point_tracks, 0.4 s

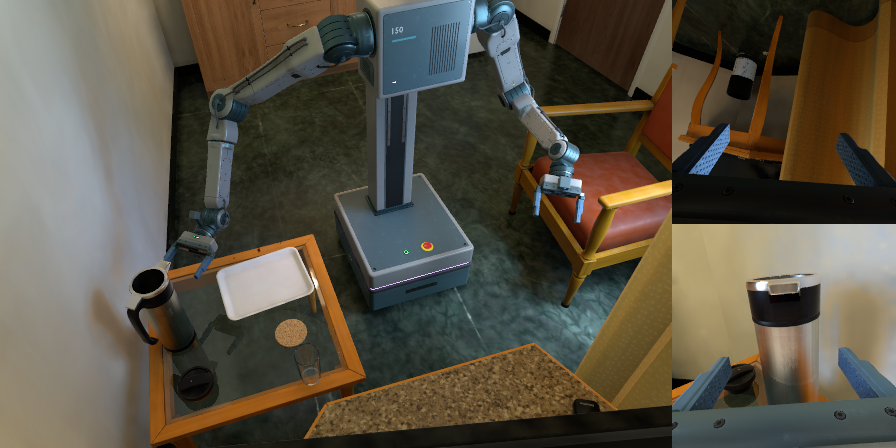R -462 135 1427, -35 73 -58, -93 -21 29, 110. L 672 -24 1460, -21 95 -22, 98 18 -12, 110. Camera 1692, -6 -71 -70
0: (200.4, 237.9, 1.497)
1: (198.2, 273.6, 1.408)
2: (161.7, 263.1, 1.446)
10: (559.7, 178.3, 1.486)
11: (577.8, 218.9, 1.452)
12: (533.7, 211.3, 1.468)

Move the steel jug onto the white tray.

0: (203.6, 246.7, 1.524)
1: (201.6, 282.3, 1.436)
2: (165.7, 271.7, 1.474)
10: (556.3, 188.3, 1.514)
11: (574.0, 228.4, 1.480)
12: (530.8, 220.8, 1.496)
